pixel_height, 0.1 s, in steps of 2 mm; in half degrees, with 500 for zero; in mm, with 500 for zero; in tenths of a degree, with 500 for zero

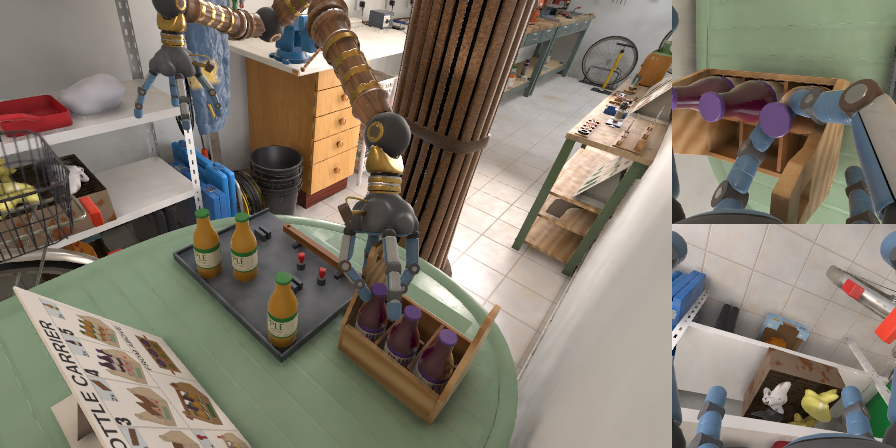R -417 442 1066, -3 100 -9, -89 -7 -44, 195, tips 0 -110 179, 109 0 179, 0 109 179, -109 0 179. L 124 497 458, 3 82 -57, -100 0 -5, 22, tips 0 21 177, 115 0 177, 1 -21 178, -115 0 177. Base. Camera 1384, 6 60 79, 100 -10 0

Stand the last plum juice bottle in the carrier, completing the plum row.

R179111471500500500500 L377292443500500500485t500484491i501500500m500525485r499500500 B500500500
